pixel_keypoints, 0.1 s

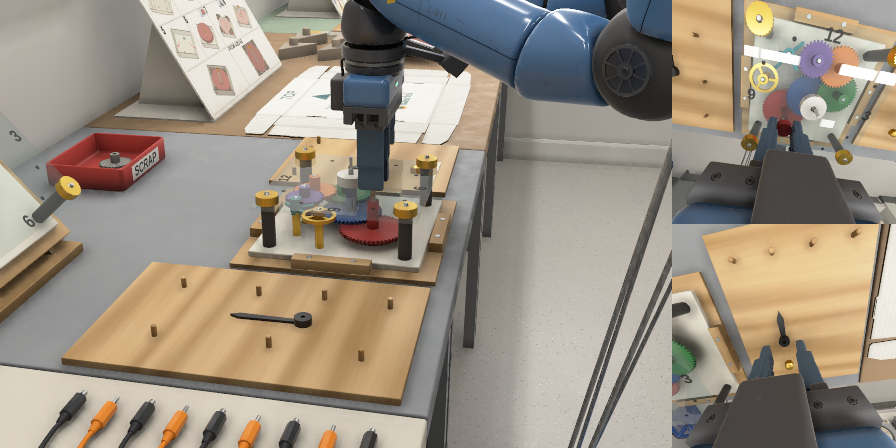R 66 -120 1222, 2 92 40, 22 -39 89, 34. L 43 -57 982, 2 91 41, 23 -40 89, 21. Base. Camera 440, -1 -91 -40

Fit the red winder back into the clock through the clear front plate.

R545250500 L537279502538427493535437512 B500500500
